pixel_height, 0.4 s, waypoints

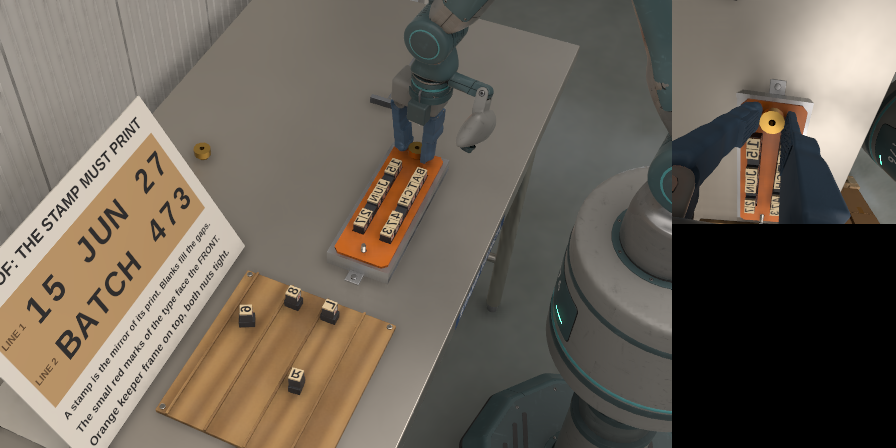R 150 1075 1093, 1 100 0, 83 0 -55, 29. Base. Camera 1129, 0 76 66, 100 0 0

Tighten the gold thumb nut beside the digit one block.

R418154052500602500486 B500500500
